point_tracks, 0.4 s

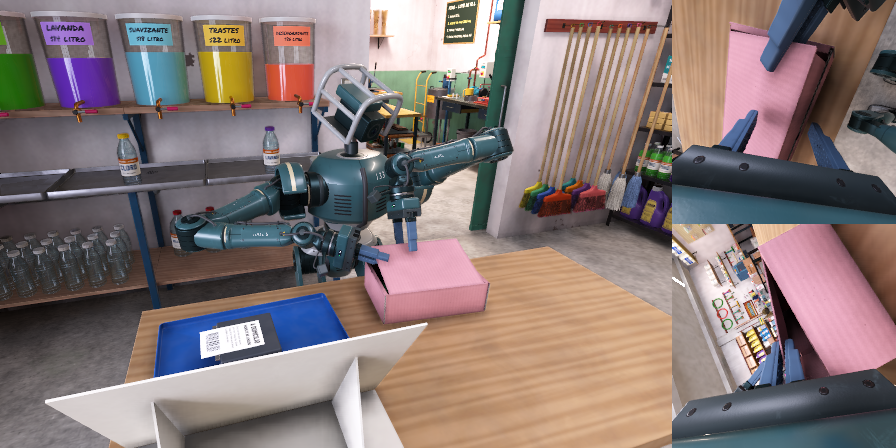R 118 87 972, 95 28 -14, -13 77 63, 6. L 182 57 1016, 9 100 -1, -23 3 97, 71. Base. Camera 1429, 0 -92 -40
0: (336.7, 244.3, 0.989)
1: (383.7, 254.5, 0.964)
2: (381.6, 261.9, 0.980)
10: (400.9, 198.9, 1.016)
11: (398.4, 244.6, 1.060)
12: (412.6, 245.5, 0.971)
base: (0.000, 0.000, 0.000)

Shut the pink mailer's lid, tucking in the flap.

0: (336.9, 244.6, 0.989)
1: (383.6, 255.9, 0.967)
2: (381.9, 261.6, 0.980)
10: (404.2, 195.8, 1.016)
11: (397.9, 237.9, 1.082)
12: (413.7, 244.8, 0.986)
